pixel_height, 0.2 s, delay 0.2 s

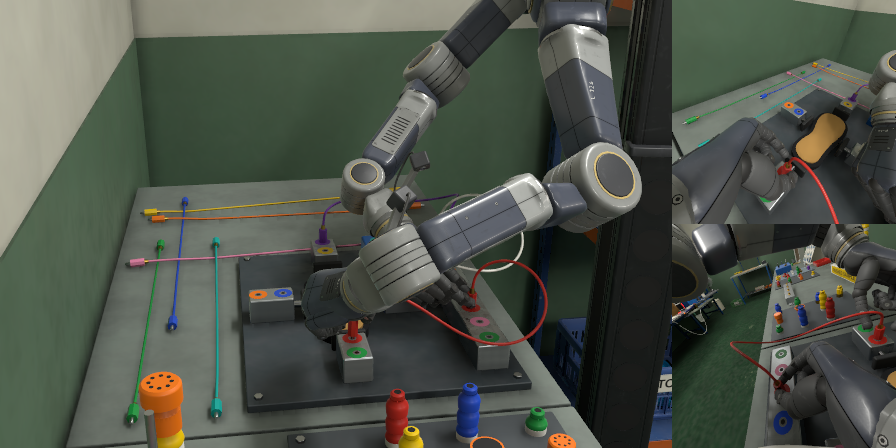R 187 526 1013, 78 60 -15, -21 3 -98, 0, tips 13 38 123, 16 59 125, 7 45 62, -10 43 56, -22 42 50. L 18 507 925, 27 77 59, 93 -4 -37, 12, tips 15 -28 124, 15 -65 125, 6 -44 74, -10 -40 66, -22 -39 59. Base. Camera 593, 0 38 93, 100 0 0

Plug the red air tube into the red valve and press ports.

R467299059501500500501t504529486i506468484m500500500r500500500l500500500 L351312089500500499499t500498500i500500500m500500499r500500500l500500499 B500500500
